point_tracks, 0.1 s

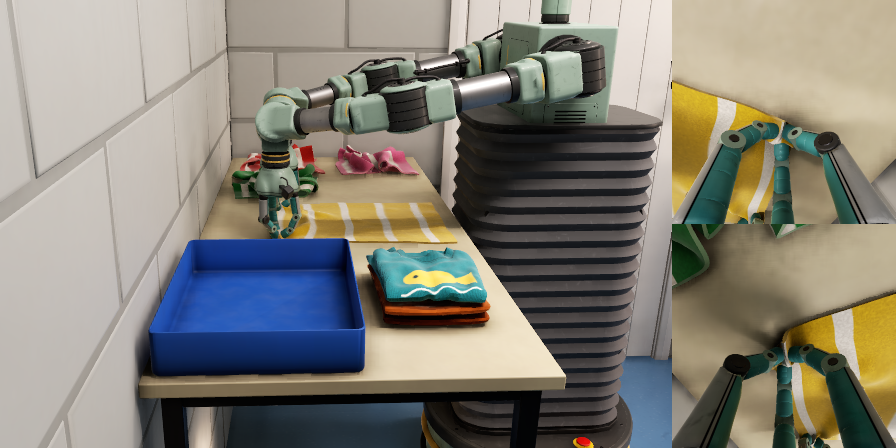R -142 -50 1703, -4 96 28, 77 21 -60, 6, tips 0 -8 146, 10 6 145, -11 7 146. L -129 18 1502, -1 95 32, -64 24 -73, 5, tips 0 5 146, 10 -9 146, -10 -9 145. Base. Camera 506, 1 -95 -31
0: (278.4, 155.1, 1.670)
1: (274.1, 201.9, 1.711)
2: (281.5, 203.9, 1.696)
3: (0.000, -0.008, 0.146)
4: (0.010, 0.006, 0.145)
5: (-0.011, 0.007, 0.146)
10: (275.1, 178.0, 1.463)
11: (272.1, 232.7, 1.493)
12: (280.1, 229.9, 1.511)
13: (0.000, 0.005, 0.146)
14: (0.010, -0.009, 0.146)
15: (-0.010, -0.009, 0.145)
base: (0.000, 0.000, 0.000)

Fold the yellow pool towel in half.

0: (281.8, 151.7, 1.666)
1: (273.0, 196.9, 1.721)
2: (290.5, 201.7, 1.685)
3: (0.000, 0.024, 0.122)
4: (-0.026, -0.016, 0.110)
5: (0.027, -0.016, 0.109)
10: (279.9, 174.0, 1.461)
11: (270.4, 230.9, 1.476)
12: (290.0, 224.3, 1.521)
13: (0.000, -0.027, 0.120)
14: (-0.027, 0.016, 0.110)
15: (0.023, 0.014, 0.113)
